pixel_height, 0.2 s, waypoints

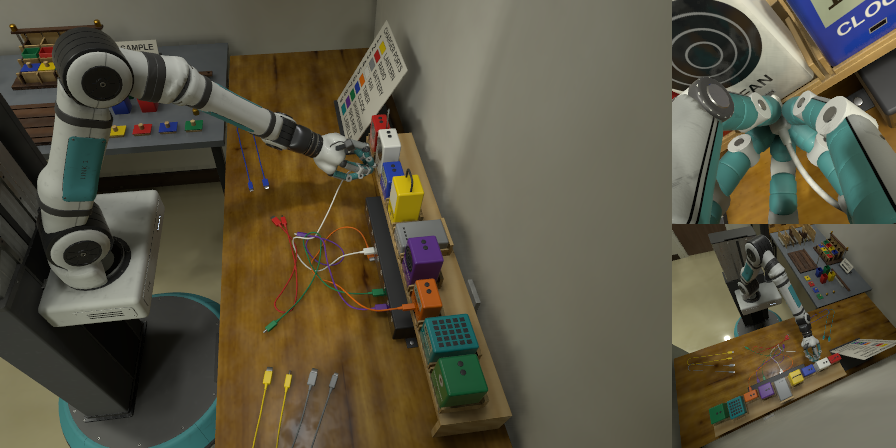R 85 804 834, 83 54 11, -54 84 -7, 7, tips 0 -17 143, 11 -4 148, 6 7 146, -5 6 146, -11 -3 147. Base. Camera 906, 1 78 63, 100 -1 0

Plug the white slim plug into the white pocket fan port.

R367166102500500500505t500514492i469511476m483478479r518476477l531509476
